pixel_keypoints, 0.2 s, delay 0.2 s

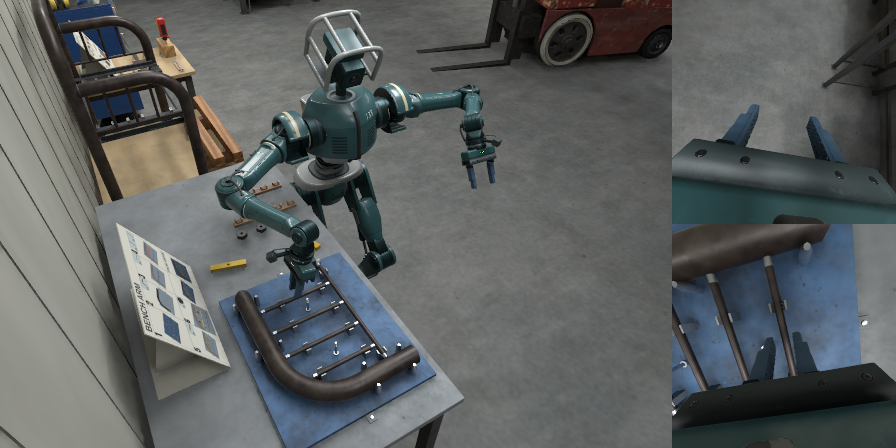R -119 193 1326, -17 81 56, -49 -57 66, 25. L 515 -145 1577, 23 96 17, -91 27 -30, 68. Base. Camera 1100, -1 -75 -67

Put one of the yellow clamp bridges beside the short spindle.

R463536481461592481455577482 B500500500
